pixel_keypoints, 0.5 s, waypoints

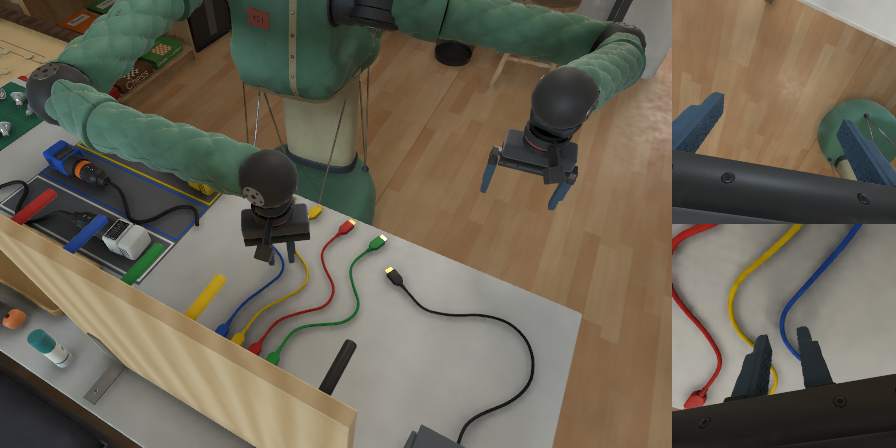R -102 61 853, 0 62 78, -99 11 -9, 26. L 333 -56 832, 0 61 79, -94 -27 21, 110. Camera 743, 0 -61 -79

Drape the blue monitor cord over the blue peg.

R439496522458552520433556520 L704380500
